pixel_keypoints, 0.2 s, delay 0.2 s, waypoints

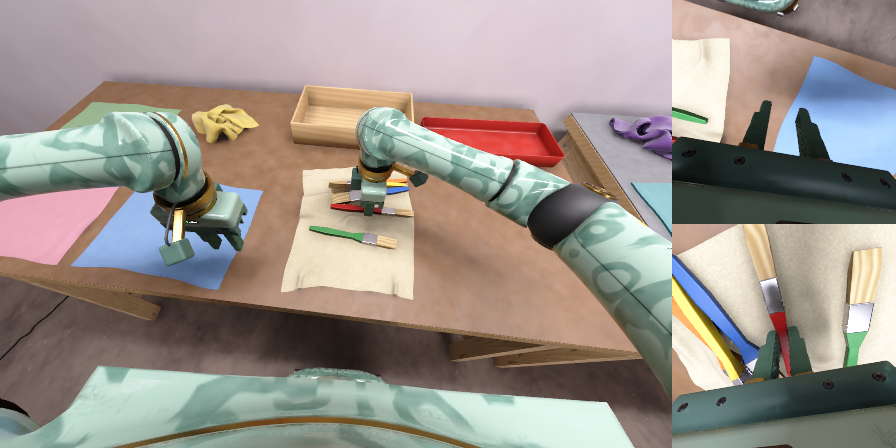R 78 -38 576, 1 54 84, -12 84 -53, 12. L -197 33 436, -1 53 85, -100 -8 4, 31. Base. Camera 481, 0 -54 -84

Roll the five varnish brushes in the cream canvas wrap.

R536418476530467477530480484 L357466499377524499404528499 B500500500
